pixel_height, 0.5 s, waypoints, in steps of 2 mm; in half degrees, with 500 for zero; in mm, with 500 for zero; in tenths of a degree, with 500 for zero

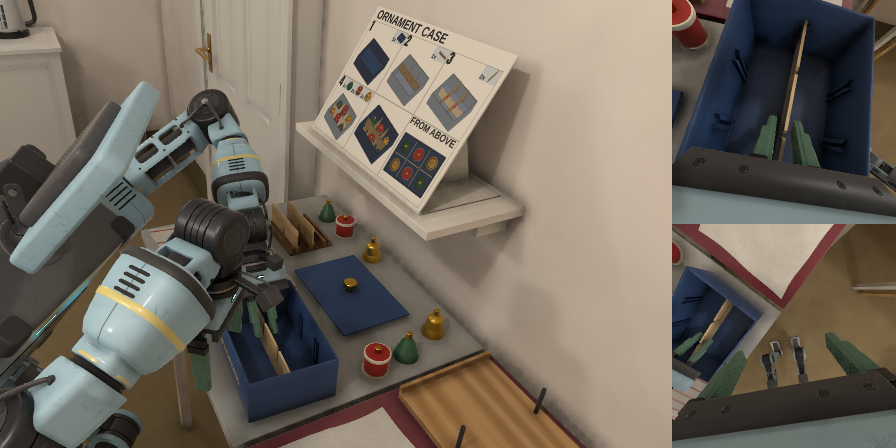R -131 582 579, 0 100 0, -20 0 -98, 110. L -90 750 813, 23 83 -51, -91 -1 -42, 22. Base. Camera 1587, 3 52 85, 100 -7 0

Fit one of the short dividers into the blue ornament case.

R219350503 L259290454503498502500 B500500500
